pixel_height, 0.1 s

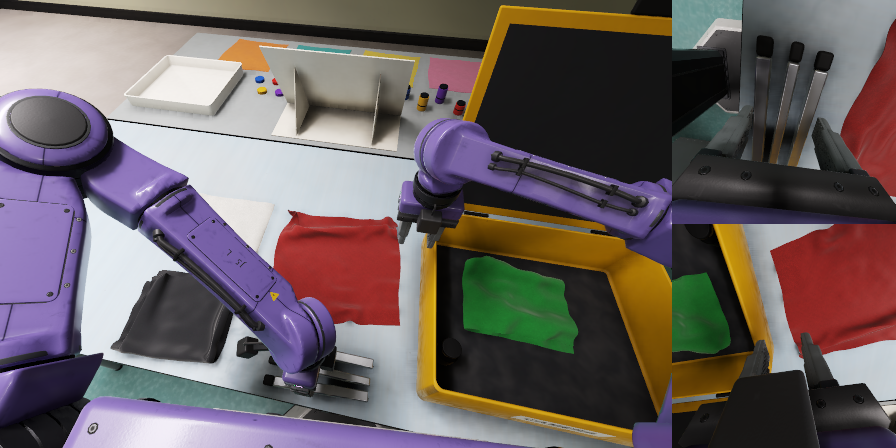R 152 472 307, 1 100 0, -98 1 18, 42. L -46 600 108, 0 100 0, 19 0 98, 75. Base. Head 6 54. Camera 643, 0 81 58, 100 0 0

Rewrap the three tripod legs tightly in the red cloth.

R415236171 L316366039500500500515 B500500500
